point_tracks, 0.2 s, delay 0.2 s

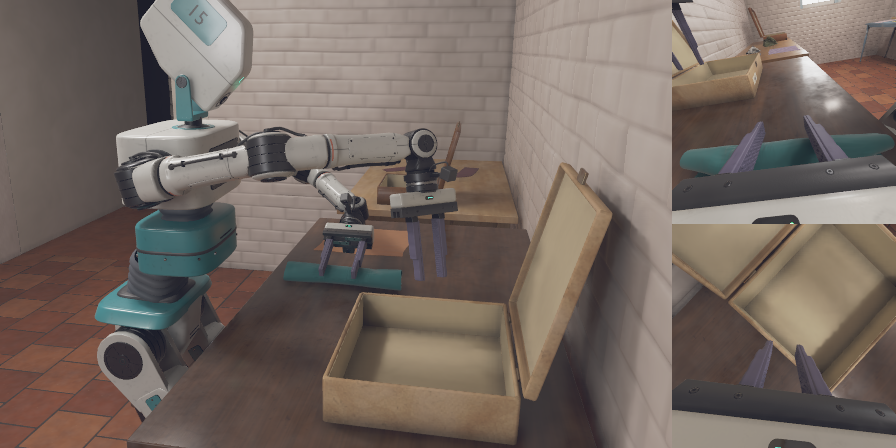R 191 99 1244, 11 99 4, -92 11 -38, 40. L 5 116 1516, -21 60 -77, -98 -6 21, 69. Base. Camera 1416, 0 -96 -28
0: (423.7, 212.8, 1.239)
1: (442.3, 269.7, 1.256)
2: (416.6, 274.0, 1.233)
10: (346.2, 239.7, 1.609)
11: (319.3, 268.5, 1.526)
12: (354.7, 271.3, 1.507)
base: (0.000, 0.000, 0.000)

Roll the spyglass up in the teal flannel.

0: (423.8, 212.7, 1.240)
1: (442.4, 269.6, 1.256)
2: (416.7, 273.8, 1.233)
10: (347.7, 232.5, 1.623)
11: (321.0, 260.5, 1.539)
12: (356.2, 263.2, 1.521)
